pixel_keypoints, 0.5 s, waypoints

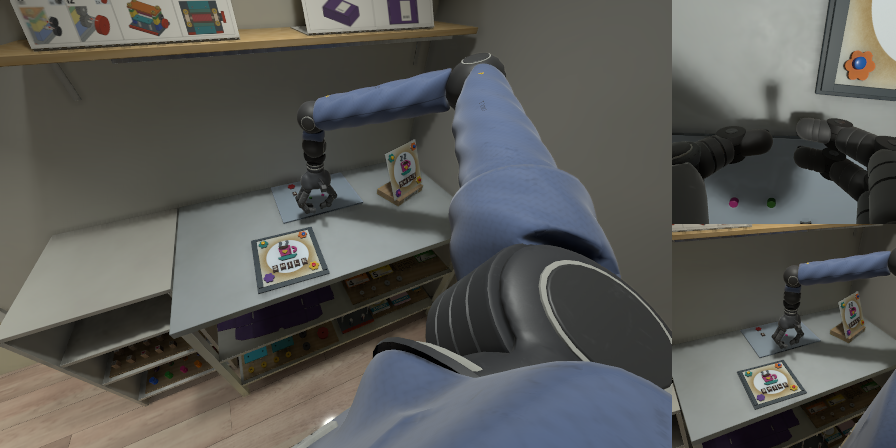R -75 -61 994, -1 74 67, -93 23 -28, 20, tips 0 -22 159, 15 21 160, -15 21 160. Camera 1499, 0 -72 -69

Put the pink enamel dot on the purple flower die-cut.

R483411607489446601479449599t500499501i500500500m500500500
